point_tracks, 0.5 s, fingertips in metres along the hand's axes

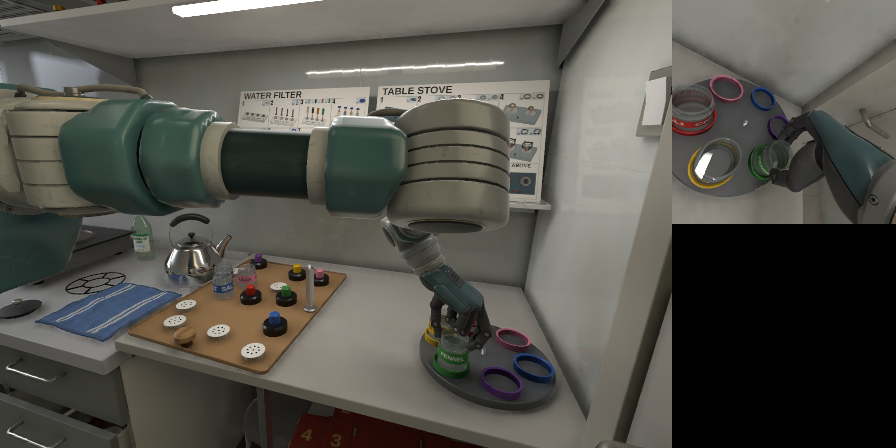R 221 206 603, -1 96 26, 84 15 -53, 42, tips 14 16 124, 23 73 125, 7 74 126, -10 43 56, -22 41 51. Base. Camera 1303, 0 -96 -27
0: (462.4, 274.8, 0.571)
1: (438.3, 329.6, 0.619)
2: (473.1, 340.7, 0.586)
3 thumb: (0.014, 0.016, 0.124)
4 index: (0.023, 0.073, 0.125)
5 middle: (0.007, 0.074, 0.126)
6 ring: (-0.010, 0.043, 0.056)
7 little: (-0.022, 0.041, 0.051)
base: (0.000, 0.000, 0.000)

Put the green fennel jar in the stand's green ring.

0: (462.0, 277.3, 0.572)
1: (442.1, 333.1, 0.616)
2: (468.3, 341.6, 0.592)
3 thumb: (0.016, 0.030, 0.122)
4 index: (0.022, 0.066, 0.124)
5 middle: (0.006, 0.067, 0.124)
7 little: (-0.021, 0.041, 0.051)
